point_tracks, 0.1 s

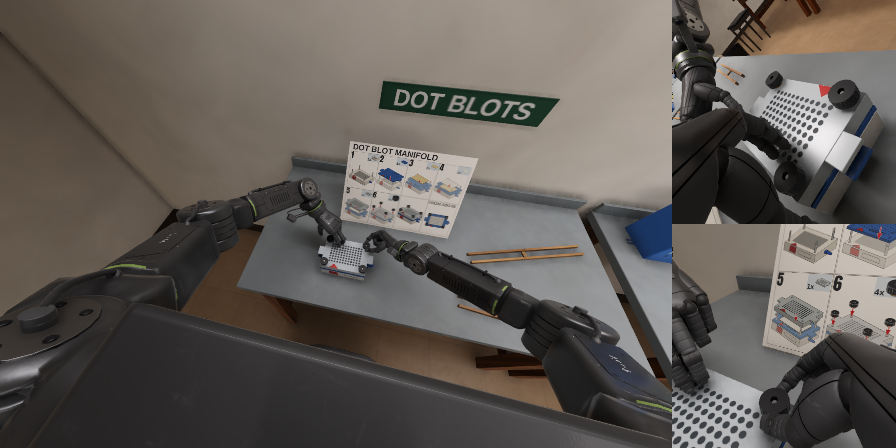R 108 74 761, -71 37 61, 5 -83 56, 8, tips 13 25 104, 13 55 105, 5 37 58, -8 33 52, -17 33 47. L -19 51 780, 4 57 82, -83 -44 34, 66, tips 13 0 104, 20 -78 105, 5 -78 105, -8 -34 56, -18 -33 50. Base. Camera 748, 0 -56 -83
0: (397.6, 232.7, 0.689)
1: (366.8, 248.5, 0.754)
2: (366.6, 241.1, 0.769)
3: (0.013, 0.025, 0.104)
4: (0.013, 0.055, 0.105)
5: (0.005, 0.037, 0.058)
6: (-0.008, 0.033, 0.052)
7: (-0.017, 0.033, 0.047)
10: (327.2, 217.3, 0.681)
11: (319.5, 232.0, 0.795)
12: (339.8, 243.3, 0.766)
13: (0.013, 0.000, 0.104)
14: (0.020, -0.078, 0.105)
15: (0.005, -0.078, 0.105)
16: (-0.008, -0.034, 0.056)
17: (-0.018, -0.033, 0.050)
base: (0.000, 0.000, 0.000)

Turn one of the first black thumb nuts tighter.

0: (396.8, 232.9, 0.689)
1: (366.1, 247.2, 0.757)
2: (366.0, 242.0, 0.768)
3: (0.015, 0.047, 0.095)
4: (0.016, 0.036, 0.098)
5: (0.005, 0.037, 0.056)
6: (-0.008, 0.034, 0.051)
7: (-0.017, 0.033, 0.045)
10: (328.7, 220.6, 0.692)
11: (318.8, 233.7, 0.806)
12: (340.1, 246.2, 0.778)
15: (0.004, -0.088, 0.108)
16: (-0.008, -0.034, 0.055)
17: (-0.017, -0.033, 0.049)
